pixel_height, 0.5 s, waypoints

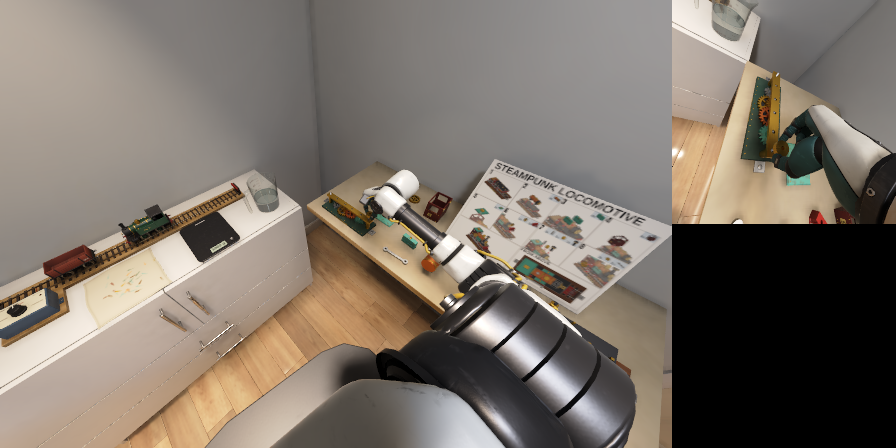R 120 588 576, 0 100 0, -41 0 91, 10, tips 15 29 124, 16 64 125, 7 45 63, -10 43 56, -22 42 51. Base. Head -34 48. Camera 677, 0 75 67, 100 0 0

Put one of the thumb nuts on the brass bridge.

R368214081500500500490t501512497i501489496m500500500r500500500l500500500 B500500500
